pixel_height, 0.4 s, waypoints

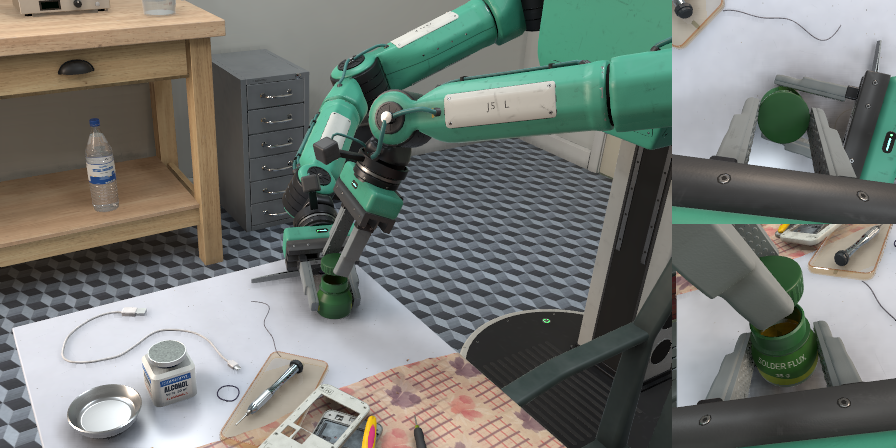R 10 543 832, 20 36 -91, -98 -1 -22, 49. L 13 477 832, -38 92 -11, -30 -1 95, 41. Camera 564, 1 45 89, 100 -2 0

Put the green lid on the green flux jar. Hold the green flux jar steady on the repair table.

R333298021500500500490 L335264074500499500490
